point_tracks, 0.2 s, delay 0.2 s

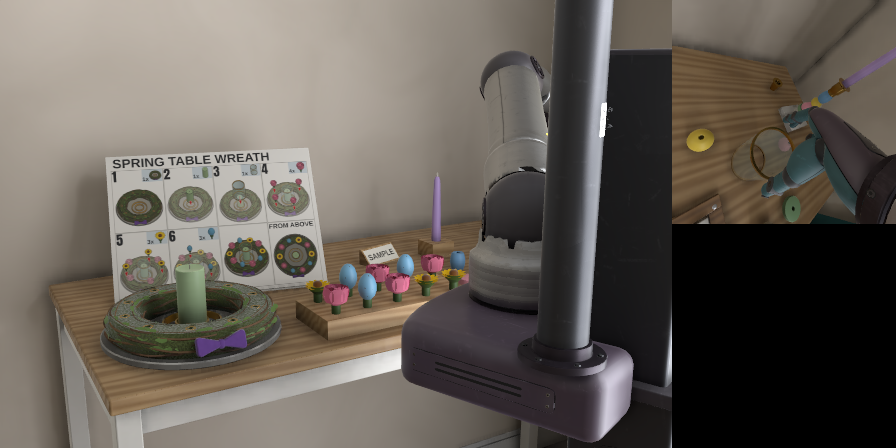R 486 -82 1658, 2 97 23, 34 -22 92, 96, tips 15 -12 123, 24 106 124, 6 106 125, -10 41 66, -22 39 60. Base. Camera 1273, -1 -97 -23
0: (553.3, 133.2, 1.630)
1: (548.7, 191.2, 1.605)
2: (552.1, 182.0, 1.711)
3: (0.015, -0.012, 0.123)
4: (0.024, 0.106, 0.124)
5: (0.006, 0.106, 0.125)
6: (-0.010, 0.041, 0.066)
7: (-0.022, 0.039, 0.060)
base: (0.000, 0.000, 0.000)

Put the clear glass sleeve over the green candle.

0: (553.3, 147.4, 1.637)
1: (548.7, 205.4, 1.612)
2: (552.1, 195.4, 1.718)
3: (0.015, -0.013, 0.123)
5: (0.006, 0.107, 0.125)
6: (-0.010, 0.041, 0.065)
7: (-0.021, 0.039, 0.059)
